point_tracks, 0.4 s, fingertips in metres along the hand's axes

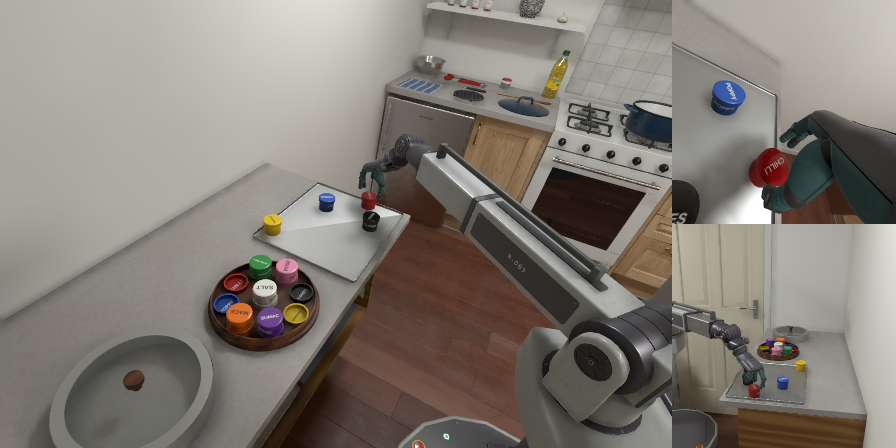R 113 -112 1228, -9 80 60, -60 -52 61, 64, tips 15 8 122, 24 87 123, 6 87 123, -8 31 78, -18 32 70. Camera 1565, 9 -80 -60
0: (374.6, 156.5, 1.156)
1: (377.8, 195.3, 1.202)
2: (361.0, 183.5, 1.253)
3 thumb: (0.015, 0.008, 0.122)
4 index: (0.024, 0.087, 0.123)
5 middle: (0.006, 0.087, 0.123)
6 ring: (-0.008, 0.031, 0.078)
7 little: (-0.018, 0.032, 0.070)

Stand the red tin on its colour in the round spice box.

0: (374.0, 161.6, 1.167)
1: (377.2, 199.8, 1.213)
2: (360.5, 188.0, 1.264)
7 little: (-0.018, 0.033, 0.071)
